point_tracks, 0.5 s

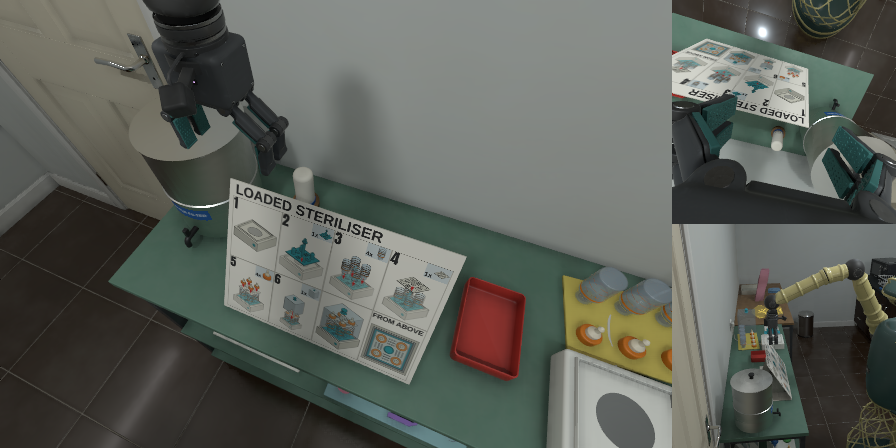R -138 -101 452, 1 57 82, -91 -33 23, 112. Camera 715, 0 -56 -83
0: (204.5, 63.1, 0.354)
1: (275.9, 162.4, 0.437)
2: (193.7, 135.5, 0.468)

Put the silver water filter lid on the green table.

0: (165.4, 26.7, 0.422)
1: (234.2, 117.9, 0.506)
2: (163.1, 98.2, 0.534)
